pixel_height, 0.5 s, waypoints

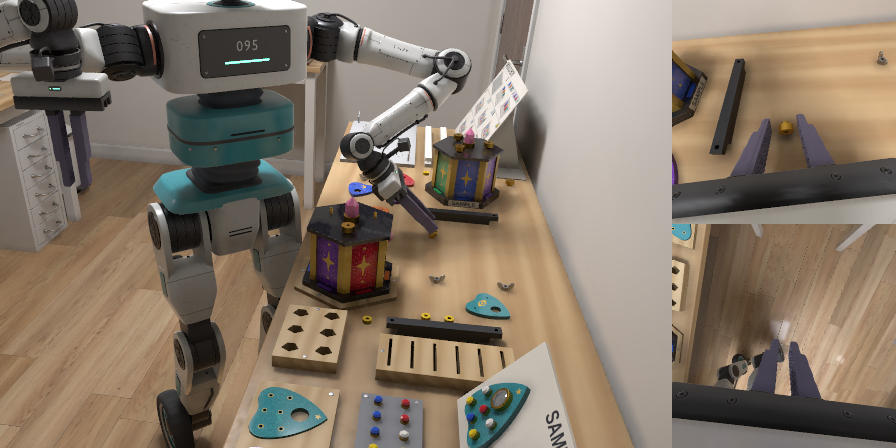R -406 396 900, 0 100 0, -100 0 -4, 16. L 245 642 1264, 71 71 -1, -1 0 -100, 40. Base. Camera 683, 2 46 89, 100 -4 0

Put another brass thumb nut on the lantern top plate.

R076176287 L428230019500500500500
